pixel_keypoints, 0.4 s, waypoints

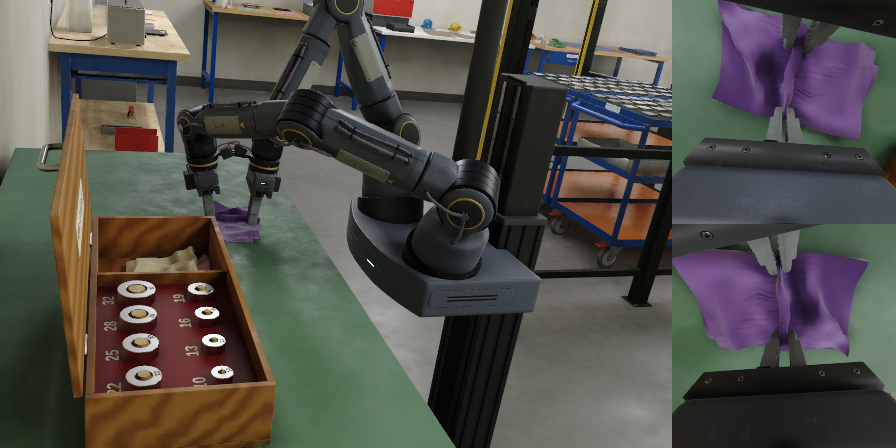R -196 -14 1608, -24 91 34, -22 -39 89, 12. L -288 -17 1586, 4 91 42, 30 39 -87, 4. Base. Camera 616, 12 -92 -37

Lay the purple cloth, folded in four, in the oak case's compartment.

R426419501416497497414486505 L368414500375491498373483502
